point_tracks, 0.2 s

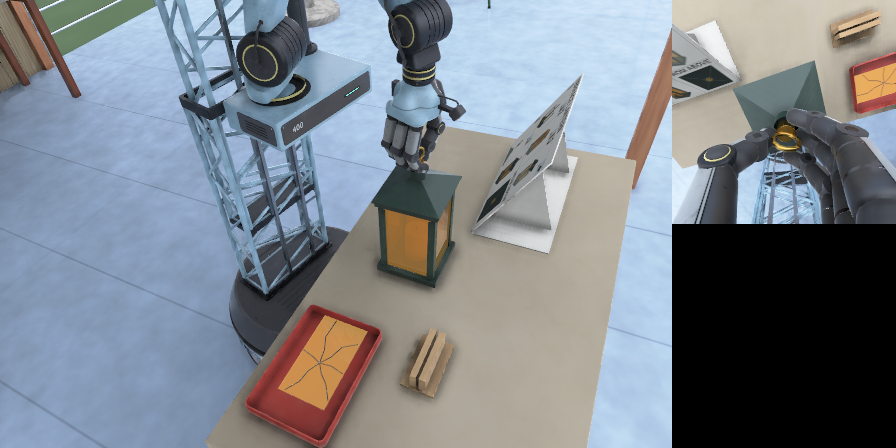R 169 -141 1034, 9 72 69, -75 50 -43, 19, tips 0 -20 175, 30 12 175, 0 23 178, -30 11 175. Camera 927, -10 -73 -68
0: (417.1, 104.4, 0.951)
1: (422.2, 151.2, 1.042)
2: (409.3, 159.6, 1.025)
3: (0.000, -0.020, 0.175)
4: (0.030, 0.012, 0.175)
5: (0.000, 0.023, 0.178)
6: (-0.030, 0.011, 0.175)

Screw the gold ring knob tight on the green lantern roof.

0: (417.8, 105.1, 0.948)
1: (423.3, 151.9, 1.039)
2: (410.0, 160.5, 1.022)
3: (0.000, -0.021, 0.175)
4: (0.030, 0.012, 0.174)
5: (0.000, 0.024, 0.178)
